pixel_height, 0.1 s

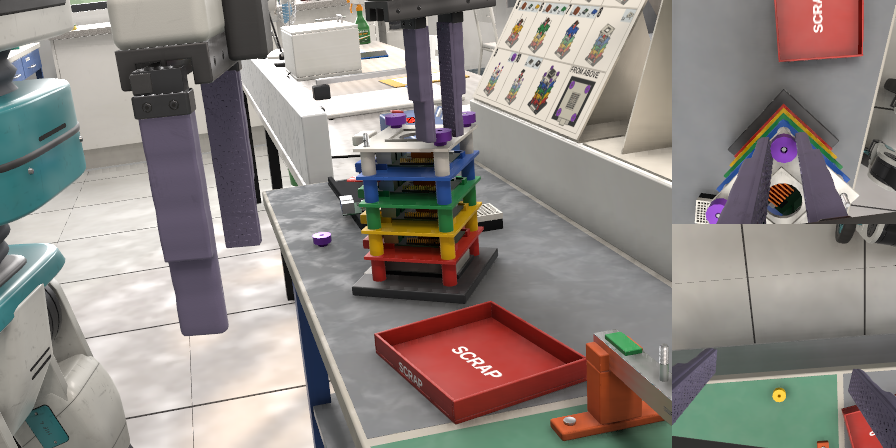R -86 171 476, 0 100 0, 4 0 100, 128. L 91 184 876, 0 100 0, -89 0 -46, 24. Base. Camera 379, -3 30 95, 99 11 0

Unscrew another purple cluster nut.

R223263208 L438126194500516500515 B500500500
